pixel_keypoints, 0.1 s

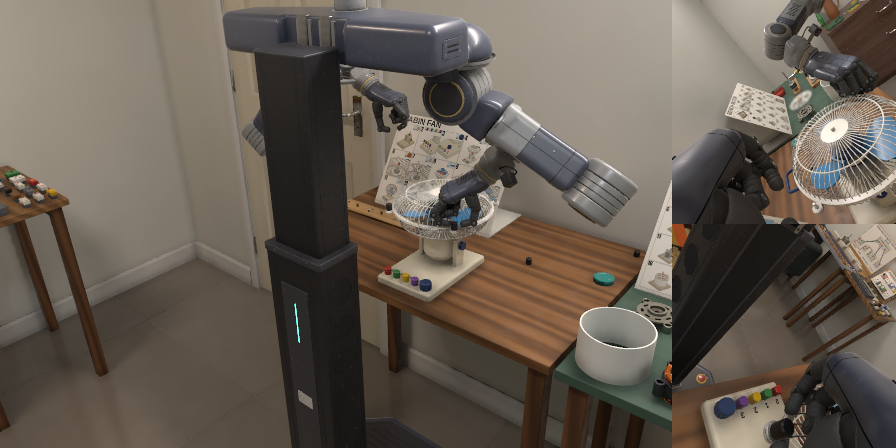R 270 8 1390, 0 85 52, -100 -4 6, 14, tips 17 27 106, 17 66 107, 7 44 67, -10 41 59, -22 40 53. L 158 -243 1608, 28 93 24, -69 3 72, 14, tips 17 -26 107, 17 -67 108, 7 -43 74, -10 -40 66, -21 -39 59. Base. Camera 811, -6 -90 -44

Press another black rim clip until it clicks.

R621434500624504500607503500t500499500i500501500m500500506r500499505l500499503 L546296500554364498562361502t500500501i500500500m500500500r500500500l501501499 B500500500
